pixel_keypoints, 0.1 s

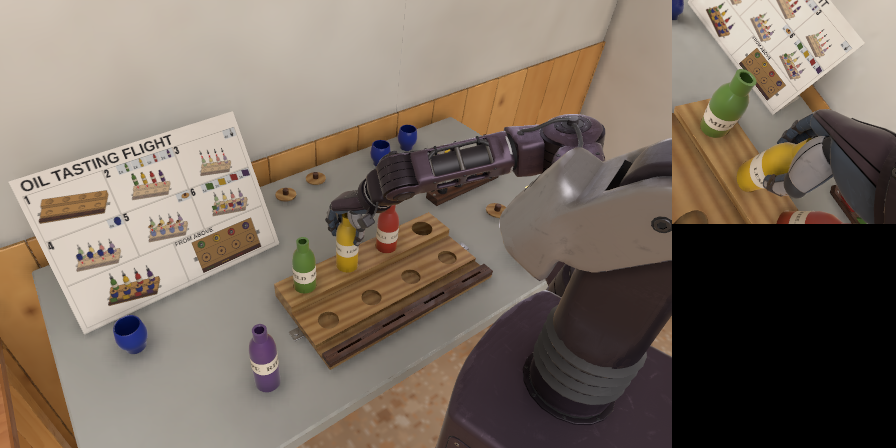R 20 21 952, 1 74 67, -77 -42 47, 37, tips 12 15 105, 18 63 106, 3 65 106, -11 59 102, -23 59 92. Base. Camera 766, 0 -75 -66

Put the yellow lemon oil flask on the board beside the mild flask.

R510450510518529513501515506t500515497i499493499m500492498r500499500l500500500 B500500500
